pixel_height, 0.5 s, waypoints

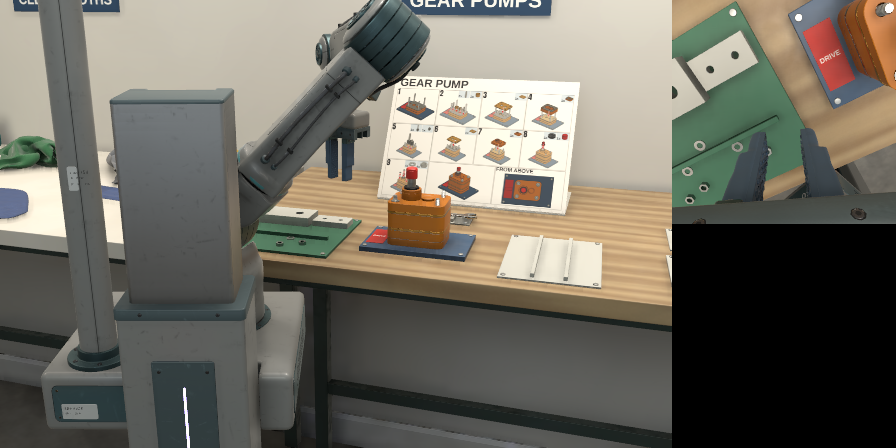R 4 361 1428, 0 100 0, 75 0 -67, 25. Camera 492, 0 31 95, 100 1 0

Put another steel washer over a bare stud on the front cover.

R281194077500464500500
